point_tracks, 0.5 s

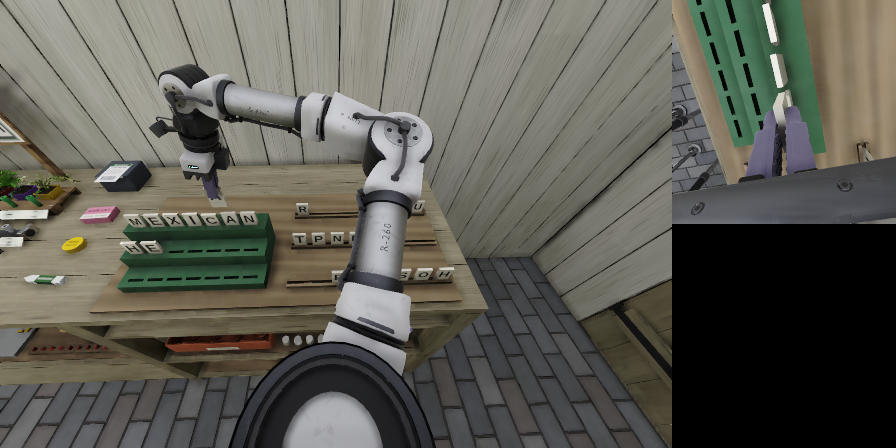R -293 -78 554, -19 67 72, -4 -74 68, 6. Base. Camera 597, 0 -67 -74
0: (201.1, 144.5, 0.468)
1: (210.5, 193.9, 0.545)
2: (213.9, 187.0, 0.563)
base: (0.000, 0.000, 0.000)

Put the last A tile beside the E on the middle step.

0: (148.8, 177.4, 0.467)
1: (166.1, 221.3, 0.546)
2: (169.8, 215.2, 0.560)
